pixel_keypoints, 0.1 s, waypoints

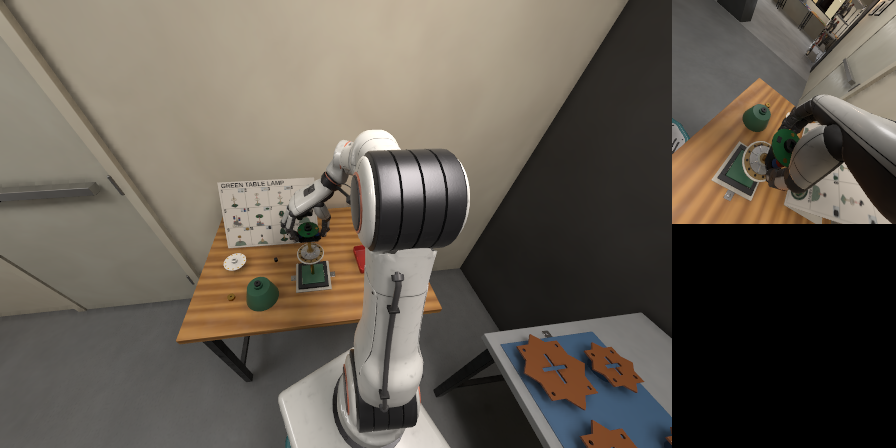R -92 33 763, -1 72 69, -99 10 -11, 72, tips 21 19 177, 34 112 178, 9 112 178, -14 60 80, -31 60 72. Camera 797, 0 -73 -68

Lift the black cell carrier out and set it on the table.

R467450446482494451459498452t500512499i499493500m500493499r499502499l501499500
